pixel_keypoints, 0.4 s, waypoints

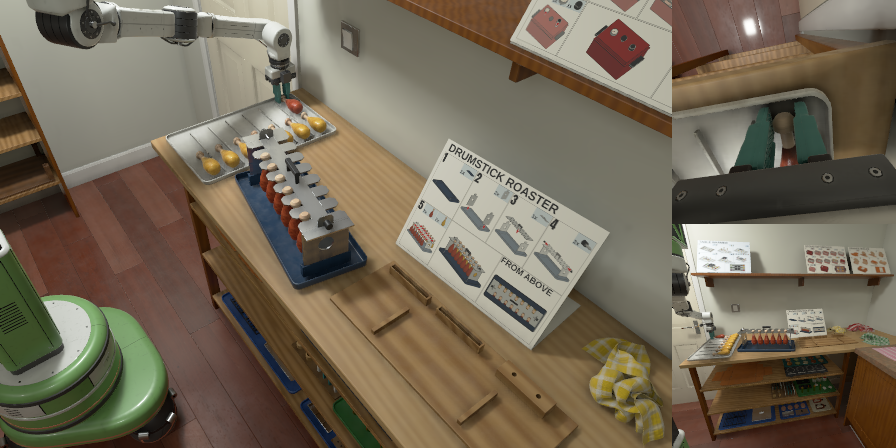R -190 -446 1915, 0 73 68, 81 -40 43, 24. Base. Camera 1905, 0 -73 -68

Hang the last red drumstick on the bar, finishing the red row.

R443252488441302490450298487 B500500500
